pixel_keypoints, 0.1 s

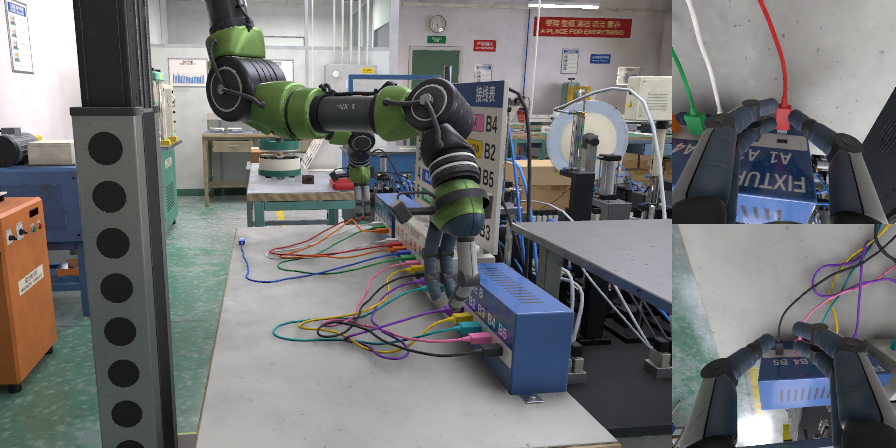R 148 91 747, -2 95 30, -24 -30 92, 19, tips 0 -19 145, 12 18 147, -12 17 147. L 72 -26 1603, 6 99 15, -8 -14 99, 10, tips 0 13 144, 12 -15 146, -12 -14 146. Base. Camera 383, 0 -98 -22

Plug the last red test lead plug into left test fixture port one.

R619470500619612497604592503t500500500i500500500m500500500 L526422501528485498529487505t500475487i500524489m500524489 B500500500
